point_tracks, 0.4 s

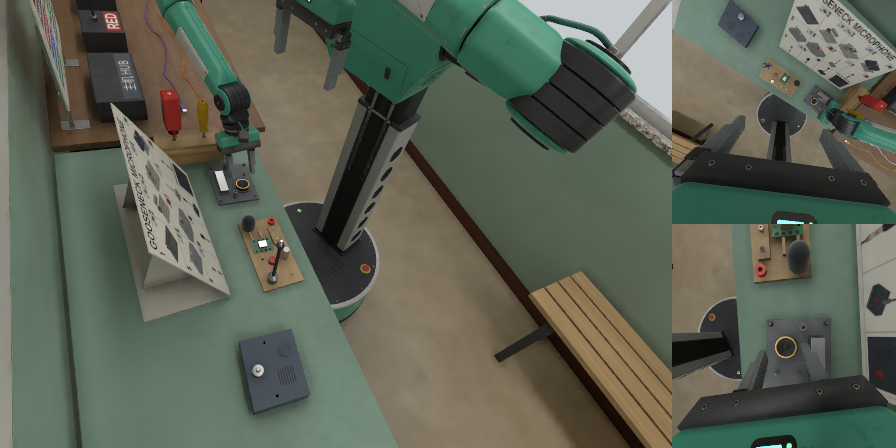R -269 -151 1083, -3 80 60, -83 32 -46, 49. L -53 -273 639, -25 61 76, -73 -63 27, 110. Base. Camera 866, 25 -61 -76
0: (236.0, 130.9, 1.011)
1: (252.6, 167.5, 1.099)
2: (229.9, 173.6, 1.067)
10: (318.8, -14.3, 0.548)
11: (277.4, 43.0, 0.656)
12: (331.6, 82.5, 0.621)
base: (0.000, 0.000, 0.000)

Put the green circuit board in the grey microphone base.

0: (240.5, 114.8, 0.954)
1: (253.1, 154.5, 1.046)
2: (227.4, 152.2, 1.032)
10: (318.8, -14.2, 0.548)
11: (277.5, 43.2, 0.656)
12: (331.7, 82.6, 0.621)
